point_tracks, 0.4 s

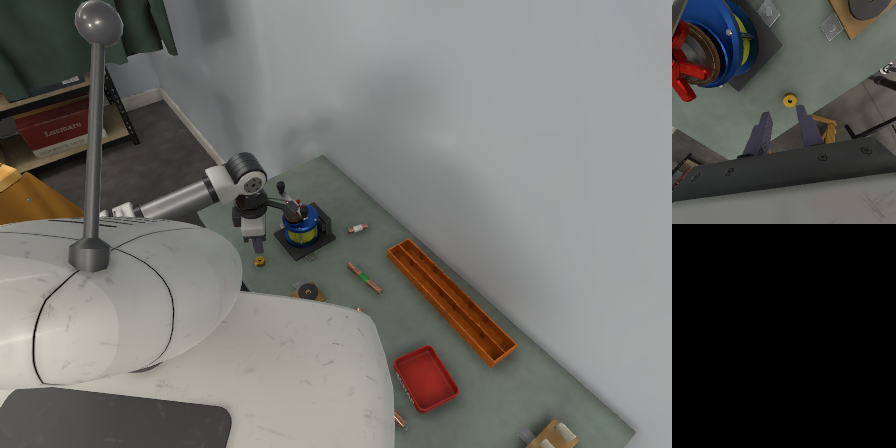R -182 40 972, -4 62 79, 12 79 -61, 35. Camera 826, -1 -67 -74
0: (251.7, 207.3, 0.877)
1: (258.0, 230.9, 0.988)
2: (258.0, 249.6, 0.955)

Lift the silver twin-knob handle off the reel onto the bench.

0: (261.9, 186.0, 0.834)
1: (256.6, 207.4, 0.948)
2: (271.7, 228.8, 0.922)
